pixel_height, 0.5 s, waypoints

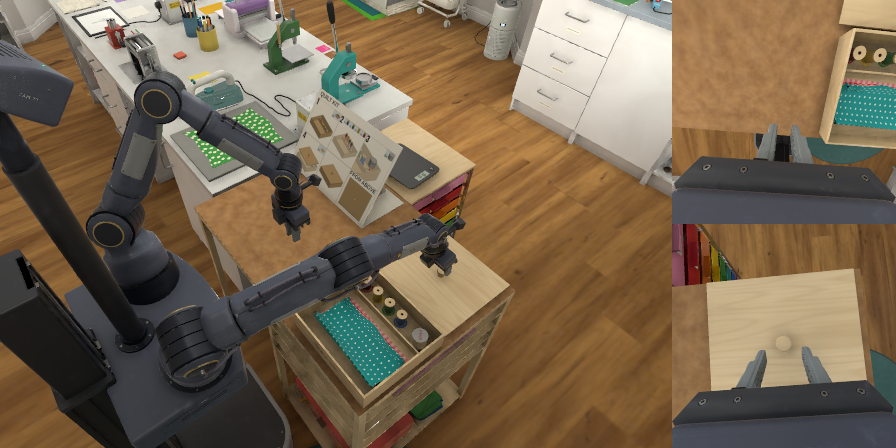R 295 1077 814, 29 93 23, 61 0 -79, 50. L -119 959 830, 0 100 0, 61 0 -79, 19. Base. Camera 1156, 0 74 67, 100 0 0

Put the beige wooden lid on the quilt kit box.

R441270033 L292233197
